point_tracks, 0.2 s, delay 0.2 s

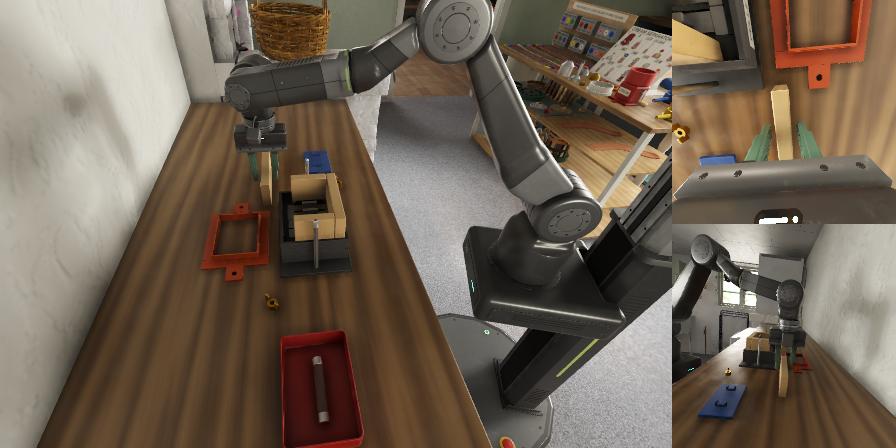R -170 -120 805, -4 75 66, -99 7 -14, 36. Base. Camera 502, 3 -75 -67
0: (259.1, 126.8, 0.726)
1: (276.2, 173.0, 0.809)
2: (252.8, 174.1, 0.801)
base: (0.000, 0.000, 0.000)

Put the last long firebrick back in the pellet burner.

0: (259.0, 126.8, 0.726)
1: (268.8, 173.3, 0.806)
2: (260.4, 173.7, 0.804)
